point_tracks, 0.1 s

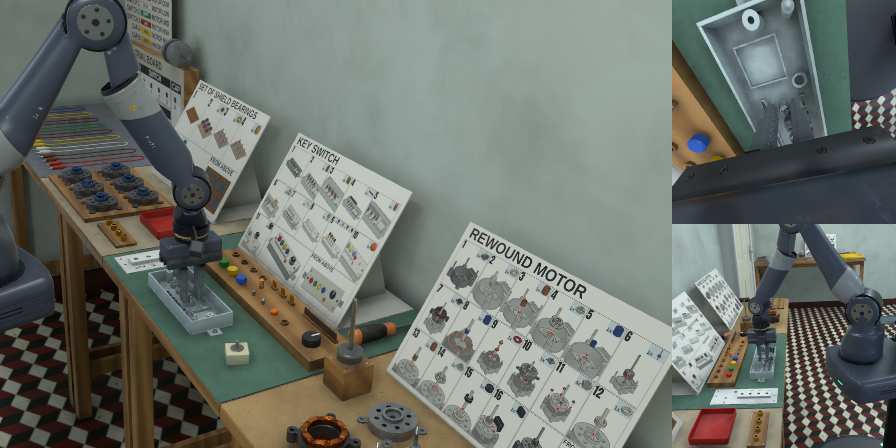R -285 138 1483, -8 92 39, -83 15 -53, 18. Base. Camera 747, 8 -92 -38
0: (190.2, 237.4, 1.436)
1: (199.0, 291.0, 1.493)
2: (180.8, 294.9, 1.472)
base: (0.000, 0.000, 0.000)

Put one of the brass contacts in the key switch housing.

0: (190.4, 231.3, 1.431)
1: (199.3, 285.3, 1.488)
2: (181.1, 289.2, 1.468)
